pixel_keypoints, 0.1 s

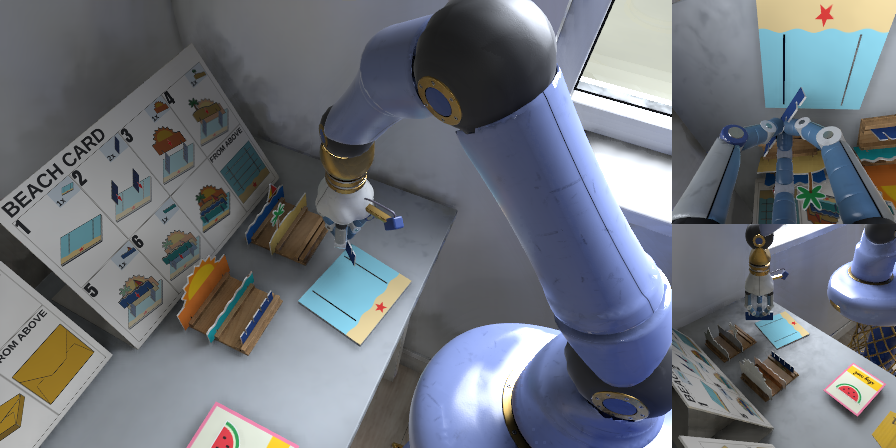R 12 18 897, -1 56 83, -92 31 -22, 0, tips 0 -9 146, 6 4 146, -6 4 146. Camera 796, 0 -61 -79

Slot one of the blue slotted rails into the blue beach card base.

R517458494518518496510526493t500513493i486490490m514491490
